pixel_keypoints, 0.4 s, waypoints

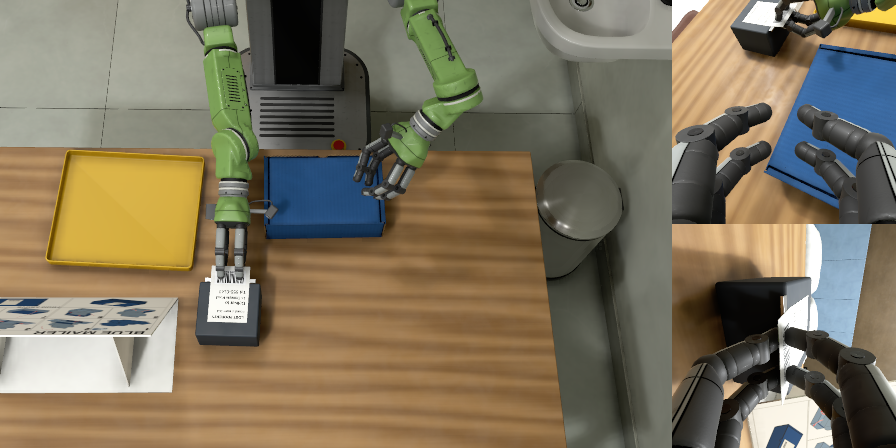R -208 95 1586, -3 100 -6, 3 -6 -100, 0, tips 18 -6 146, 18 7 146, -18 8 146, -18 -5 146. L 65 -76 1563, -63 66 41, -42 -73 54, 20, tips 18 18 147, 18 -18 147, -18 -19 146, -18 18 147. Base. Camera 2399, 4 -40 -92

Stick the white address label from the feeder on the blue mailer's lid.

R396454482394545484393545480t500506497i500488495m500489496r500512494 L573376499526428500536452498t500500500i500500500m500500501r500500500 B501500500
